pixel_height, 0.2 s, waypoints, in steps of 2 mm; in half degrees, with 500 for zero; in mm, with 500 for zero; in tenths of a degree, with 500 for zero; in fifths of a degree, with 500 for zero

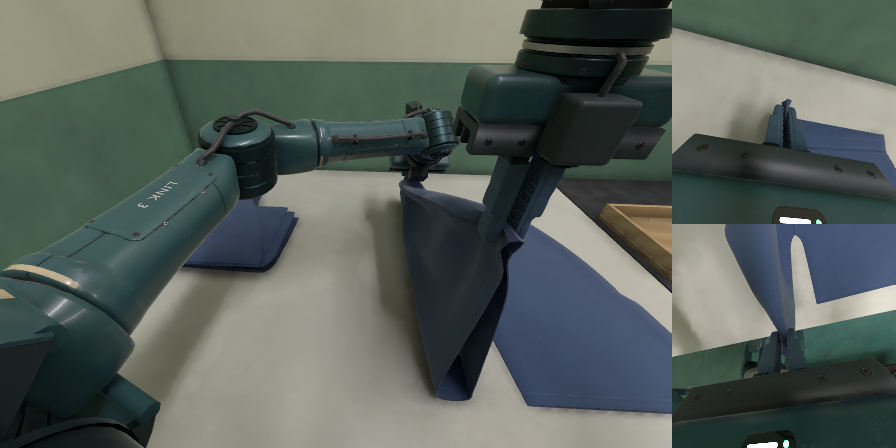R 145 151 196, 0 100 -1, 100 0 -7, 10. L 168 300 601, 4 67 74, 100 1 -6, 5. Base. Head 26 37. Camera 1206, 0 60 80, 100 0 0

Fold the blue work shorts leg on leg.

R503225528500500500495 L407170453500500500498 B510472499 E500500
